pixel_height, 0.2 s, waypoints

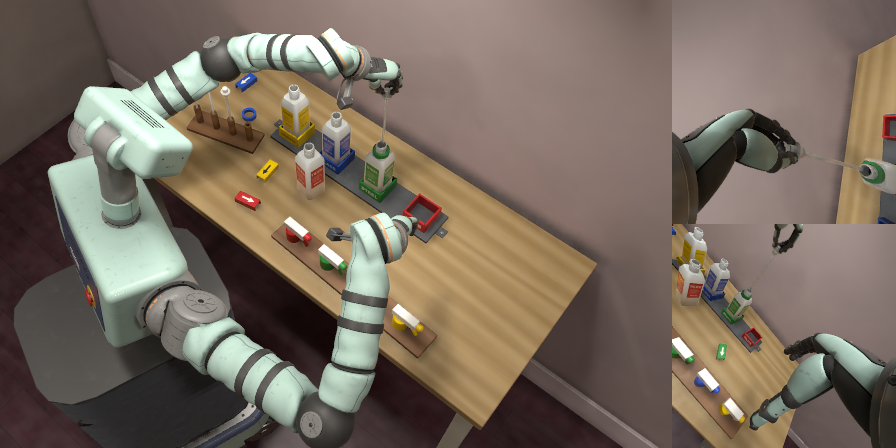R 109 1055 592, 0 100 0, 57 0 82, 81, tips 13 -10 103, 18 89 104, 3 90 105. L 105 1021 948, 9 96 27, -95 16 -25, 4, tips 12 -33 104, 21 -53 106, 5 -47 104. Base. Camera 1385, 0 85 52, 100 0 0

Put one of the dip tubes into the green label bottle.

R392247330500500500500t500500500i500500500m500500500 L384090361500500500496t502492497i498507498m501503499
